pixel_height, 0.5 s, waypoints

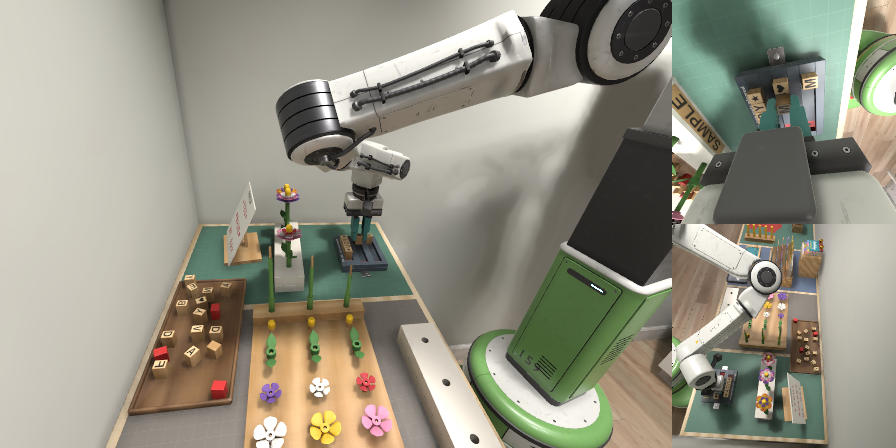R 101 452 741, 0 100 0, 99 0 17, 19. Base. Camera 508, 4 49 87, 100 -8 0

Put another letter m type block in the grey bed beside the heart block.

R357238044500500500494
